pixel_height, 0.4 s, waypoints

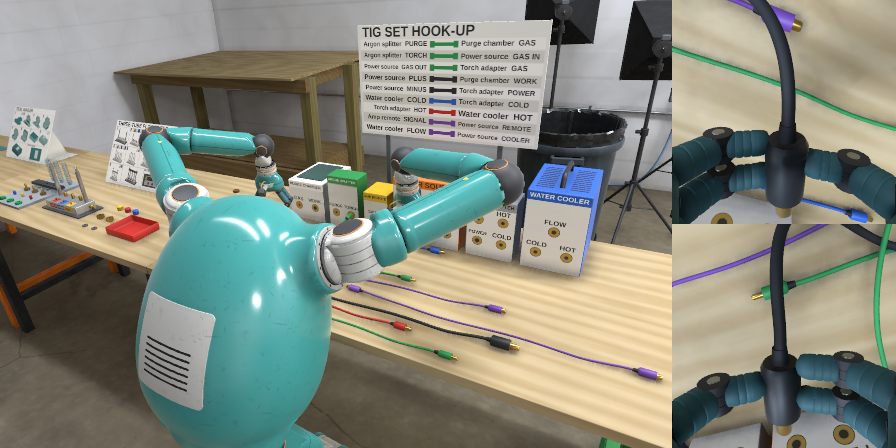R 167 638 1179, 9 99 10, -68 -1 73, 18, tips 0 -20 129, 12 15 131, -12 15 130. L -244 644 1413, 3 99 12, -97 0 23, 18, tips 0 19 128, 12 -16 130, -12 -16 130. Base. Camera 762, -3 44 90, 100 7 0

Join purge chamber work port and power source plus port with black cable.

R404231128500474500485t500517490i500486492m500486493 L280208124500533500486t500485492i500514493m500514493 B500500500
